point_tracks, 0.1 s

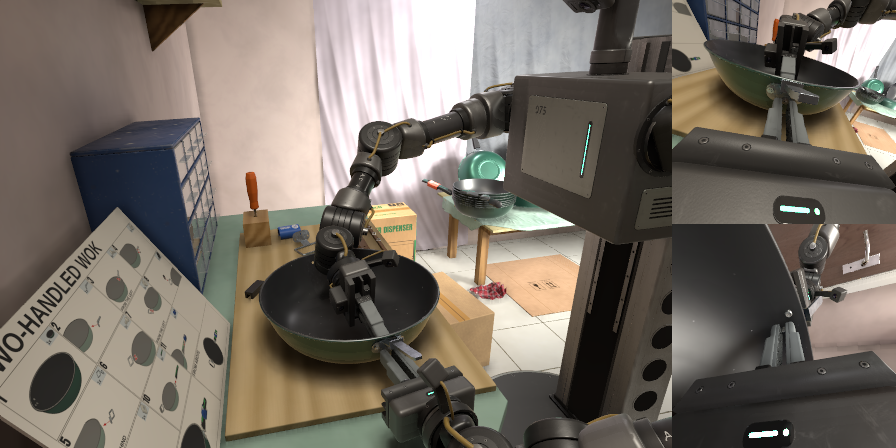R 71 177 637, 36 60 -71, -3 -76 -65, 7. L 84 199 615, -36 -30 88, 93 -17 32, 8. Base. Camera 475, -5 -93 -36
0: (350.6, 282.7, 0.723)
1: (380.5, 342.5, 0.646)
2: (381.3, 332.4, 0.629)
10: (437.7, 414.7, 0.509)
11: (399.4, 354.6, 0.620)
12: (382.8, 359.7, 0.611)
base: (0.000, 0.000, 0.000)

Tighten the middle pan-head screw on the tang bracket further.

0: (351.0, 282.7, 0.722)
1: (382.3, 341.1, 0.644)
2: (380.6, 334.6, 0.630)
10: (437.5, 414.4, 0.510)
11: (396.9, 355.1, 0.619)
12: (384.9, 358.9, 0.612)
